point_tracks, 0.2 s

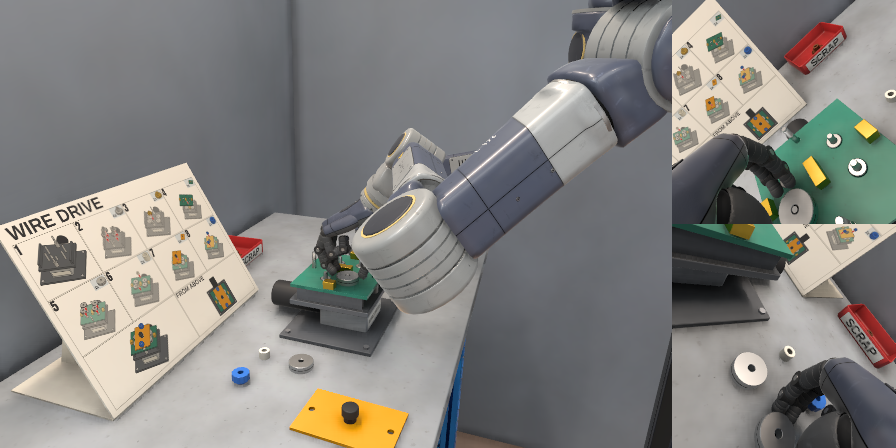R 86 94 1167, 0 94 33, -97 8 -23, 35, tips 15 20 124, 24 70 126, 6 69 126, -10 40 66, -21 39 59. L 21 77 880, 0 94 33, 90 15 -41, 37, tips 16 -20 124, 24 -73 126, 7 -72 125, -10 -43 56, -22 -41 51. Base. Camera 486, 0 -94 -33
0: (373.8, 214.3, 1.128)
1: (383.7, 262.9, 1.174)
2: (361.1, 265.2, 1.161)
3: (0.015, 0.020, 0.124)
4: (0.024, 0.070, 0.126)
5: (0.006, 0.069, 0.126)
6: (-0.010, 0.040, 0.066)
7: (-0.021, 0.039, 0.059)
10: (347.6, 200.7, 0.840)
11: (362.2, 270.4, 0.868)
12: (332.0, 264.4, 0.891)
13: (0.016, -0.020, 0.124)
14: (0.024, -0.073, 0.126)
15: (0.007, -0.072, 0.125)
16: (-0.010, -0.043, 0.056)
17: (-0.022, -0.041, 0.051)
base: (0.000, 0.000, 0.000)

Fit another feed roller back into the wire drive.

0: (373.8, 214.4, 1.128)
1: (380.2, 263.3, 1.172)
2: (364.8, 264.9, 1.163)
3: (0.016, 0.036, 0.121)
4: (0.023, 0.062, 0.124)
5: (0.006, 0.064, 0.123)
6: (-0.010, 0.040, 0.063)
7: (-0.021, 0.039, 0.057)
10: (346.4, 183.9, 0.828)
11: (361.2, 255.2, 0.856)
12: (330.6, 249.2, 0.880)
14: (0.024, -0.073, 0.125)
16: (-0.010, -0.041, 0.058)
17: (-0.022, -0.040, 0.054)
